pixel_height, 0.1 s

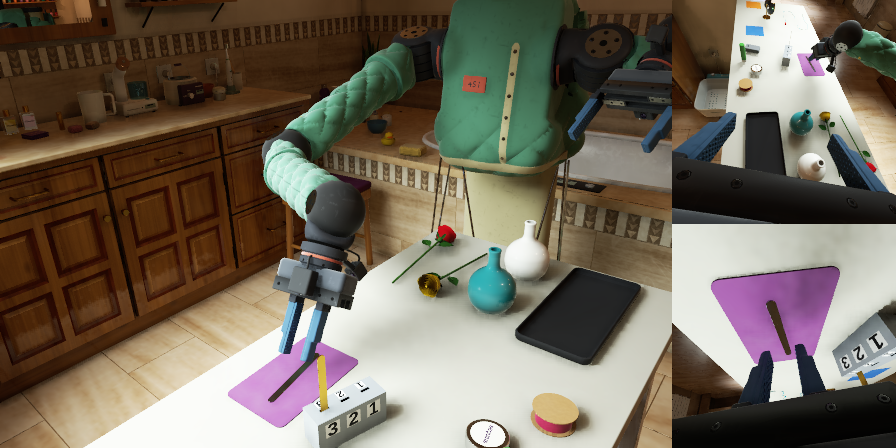R -76 467 629, -30 82 -49, 85 0 -52, 28. L 414 224 809, -65 61 -44, -53 4 85, 110. Camera 511, -2 40 92, 100 4 0

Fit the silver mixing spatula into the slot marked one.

R295359028500500500497 L610136286500500500500
